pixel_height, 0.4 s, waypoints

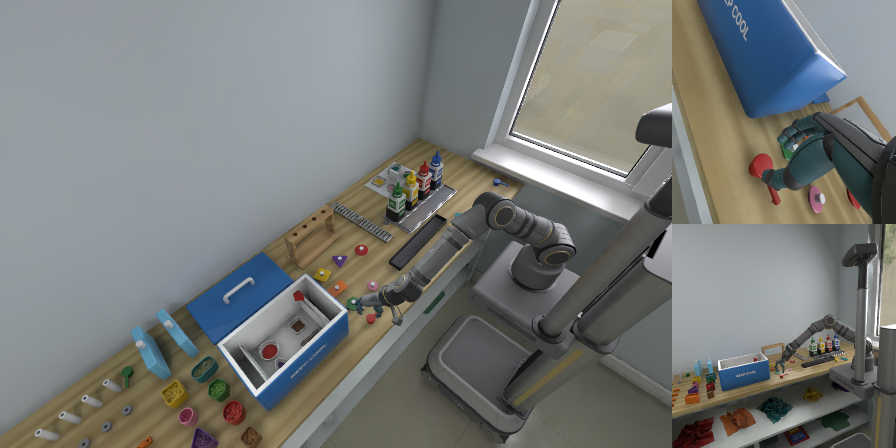R 48 1003 514, 0 100 0, -94 0 34, 40, tips 13 14 104, 20 67 106, 5 66 105. Base. Camera 1059, -5 74 67, 100 6 0

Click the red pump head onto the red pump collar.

R370316027500501500501t500498500i500498500m500499500 B500500500
